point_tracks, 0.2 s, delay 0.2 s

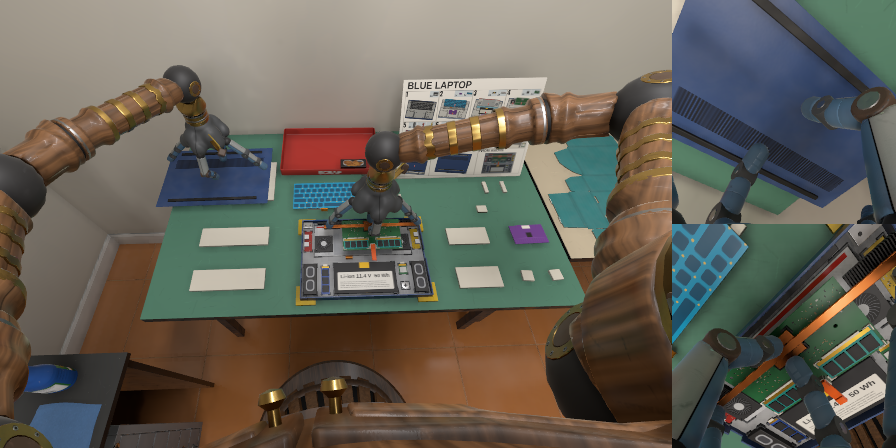R 100 -2 884, 0 52 85, 3 85 -52, 12, tips 0 -15 178, 130 0 171, 0 16 178, -118 0 176. L -366 -181 976, -2 52 85, -10 85 -52, 54, tips 0 37 179, 146 0 157, 0 -37 178, -146 0 157. Base. Head -10 58. Camera 815, 0 -52 -85
0: (375.1, 197.2, 0.782)
1: (369.9, 217.5, 0.892)
2: (370.9, 227.0, 0.876)
3: (0.000, -0.015, 0.178)
4: (0.130, 0.000, 0.171)
5: (0.000, 0.016, 0.178)
6: (-0.118, 0.000, 0.176)
10: (204.8, 135.7, 0.874)
11: (214.2, 174.1, 0.957)
12: (221.3, 156.2, 0.996)
13: (0.000, 0.037, 0.179)
14: (0.146, 0.000, 0.157)
15: (0.000, -0.037, 0.178)
16: (-0.146, 0.000, 0.157)
base: (0.000, 0.000, 0.000)
head: (-0.175, 1.013)

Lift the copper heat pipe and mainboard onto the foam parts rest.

0: (401.9, 198.1, 0.777)
1: (394.2, 220.5, 0.884)
2: (393.9, 226.5, 0.874)
3: (0.000, -0.002, 0.169)
4: (0.128, 0.000, 0.171)
5: (0.000, -0.005, 0.164)
6: (-0.116, 0.000, 0.177)
10: (230.6, 150.7, 0.845)
11: (234.1, 188.0, 0.930)
12: (248.4, 170.8, 0.965)
14: (0.146, 0.000, 0.158)
15: (0.000, -0.038, 0.179)
16: (-0.146, 0.000, 0.158)
base: (0.000, 0.000, 0.001)
